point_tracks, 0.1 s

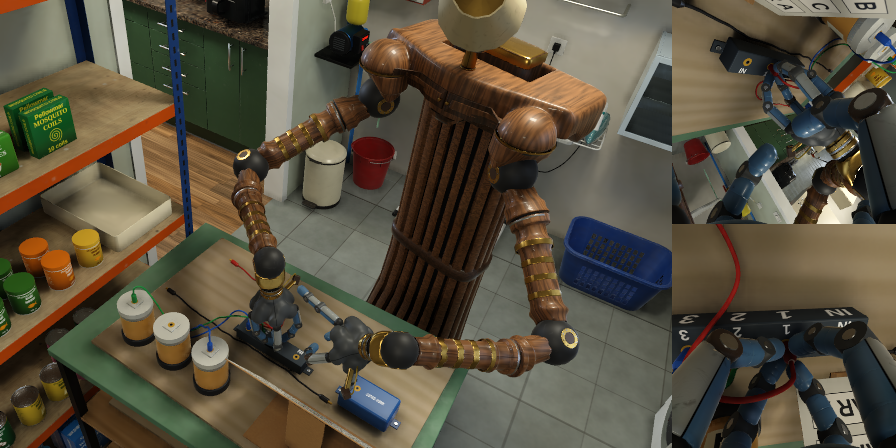R -169 325 1585, 0 81 59, 23 58 -78, 13, tips 0 -13 176, 21 -1 174, -2 20 174, -13 1 178. L -41 295 1410, -62 10 78, -70 38 -61, 29, tips 0 24 163, 146 0 158, 0 -24 163, -144 0 159. Base. Camera 1364, 11 -76 -65
0: (272.3, 307.8, 1.514)
1: (274.3, 334.0, 1.598)
2: (276.0, 342.6, 1.572)
3: (0.000, -0.013, 0.176)
4: (0.021, -0.001, 0.174)
5: (-0.002, 0.020, 0.174)
6: (-0.013, 0.001, 0.178)
10: (349.4, 344.0, 1.317)
11: (311.6, 345.8, 1.395)
12: (325.5, 335.9, 1.424)
13: (0.000, 0.024, 0.163)
14: (0.146, 0.000, 0.158)
15: (0.000, -0.024, 0.163)
16: (-0.144, 0.000, 0.159)
base: (0.000, 0.000, 0.000)

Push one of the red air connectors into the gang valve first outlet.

0: (272.3, 306.5, 1.510)
1: (273.7, 329.7, 1.604)
2: (276.6, 344.7, 1.559)
3: (0.000, -0.026, 0.178)
4: (0.034, 0.000, 0.177)
5: (0.000, 0.032, 0.178)
6: (-0.027, 0.000, 0.178)
10: (349.4, 344.0, 1.317)
11: (311.7, 345.7, 1.395)
12: (325.4, 335.9, 1.424)
13: (0.000, 0.024, 0.162)
14: (0.146, 0.000, 0.157)
16: (-0.148, 0.000, 0.156)
